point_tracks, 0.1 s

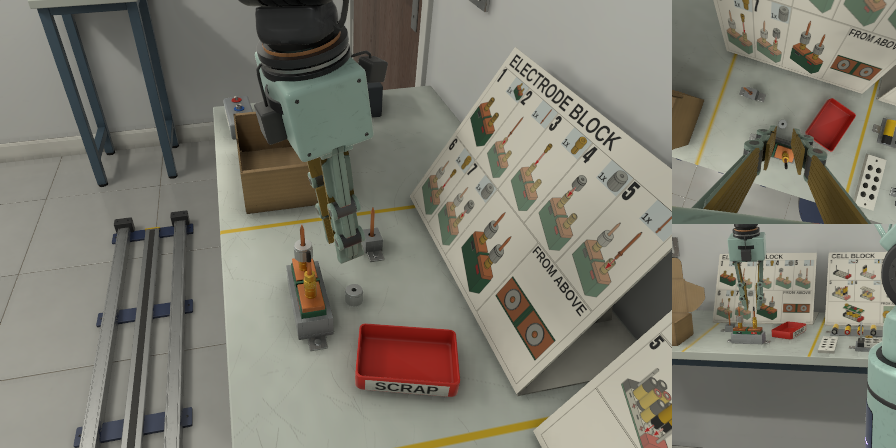R 8 13 692, 16 73 66, 36 58 -73, 31. Camera 574, -1 -78 -62
0: (325.3, 157.0, 0.613)
1: (333.9, 221.8, 0.711)
2: (348.7, 245.3, 0.674)

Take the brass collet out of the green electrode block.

0: (309.2, 159.6, 0.606)
1: (329.1, 221.8, 0.704)
2: (342.9, 244.0, 0.669)
